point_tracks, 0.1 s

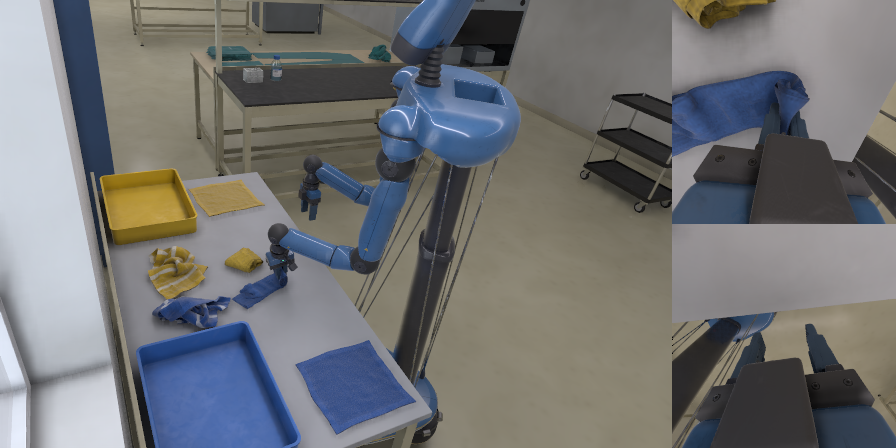R -115 -45 2043, -11 84 54, -51 -51 69, 59. L -208 189 1866, -4 69 72, 90 -29 33, 15. Base. Camera 2045, 11 -84 -54
0: (309.7, 186.8, 1.979)
1: (311.9, 216.9, 2.015)
2: (302.9, 207.4, 2.071)
10: (278.8, 252.4, 1.779)
11: (284.4, 271.5, 1.871)
12: (275.7, 274.5, 1.860)
base: (0.000, 0.000, 0.000)

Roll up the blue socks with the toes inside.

10: (275.0, 253.5, 1.772)
11: (284.0, 270.4, 1.868)
12: (276.0, 274.3, 1.859)
